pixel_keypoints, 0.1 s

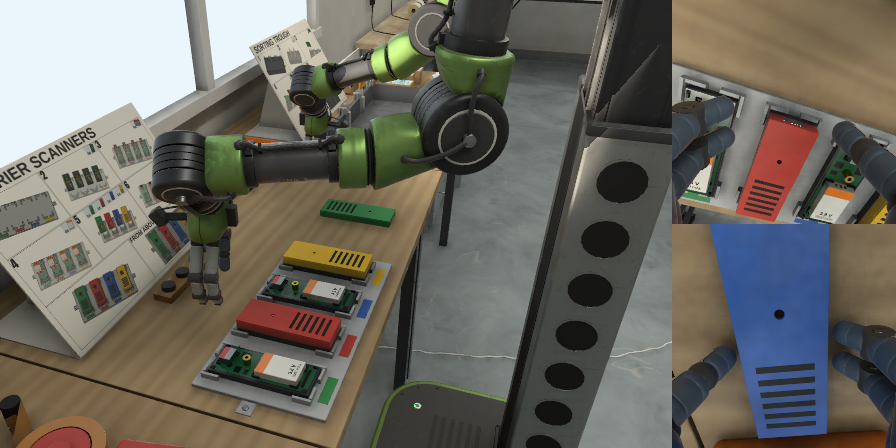R -48 -161 1440, 0 86 51, -31 48 -82, 66, tips 0 -42 145, 12 41 147, -12 41 146. L -186 86 859, 0 86 52, 8 -51 85, 67, tips 0 43 145, 12 -42 147, -12 -42 146. Base. Camera 623, 0 -86 -52

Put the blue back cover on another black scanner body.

R480343500486399498477416502t500504500i500496500m500496500 L372481500388555502374607497t500500500i500500500m500500500 B500500500
